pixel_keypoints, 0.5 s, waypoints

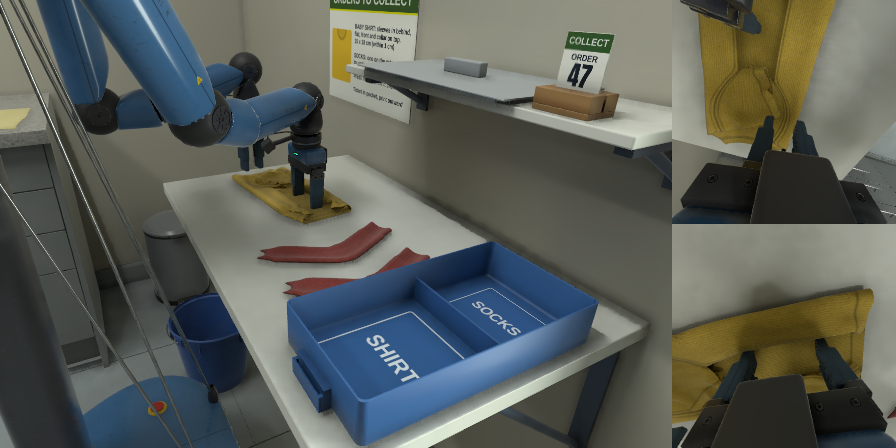R -68 -64 1093, -1 90 44, 51 38 -77, 80. L -207 -148 1148, -2 90 44, -79 26 -55, 28. Base. Camera 1257, 1 -90 -44

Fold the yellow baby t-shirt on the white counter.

R469379496460442496480464495 L414334499410409498426403501 B500500500
